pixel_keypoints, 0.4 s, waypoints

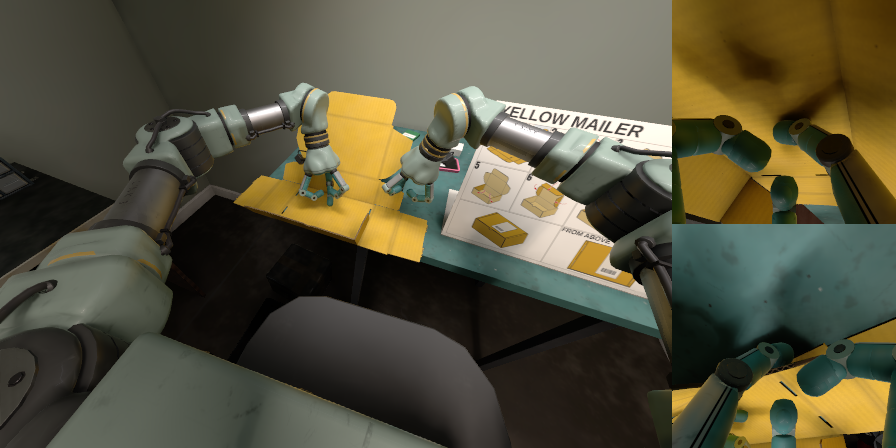R 168 -77 606, -24 52 82, -9 83 -55, 9, tips 0 0 147, 16 9 108, -16 9 108. L -17 -62 619, 18 86 48, 24 -51 83, 10, tips 0 -1 145, 17 -9 109, -17 -9 108. Base. Head 17 49. Camera 442, 0 -66 -75

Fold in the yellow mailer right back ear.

R569400418555449439545457439t500501500i500500500m500500500 L484407514495465523490476502t500527511i500500500m500500500 B500500500
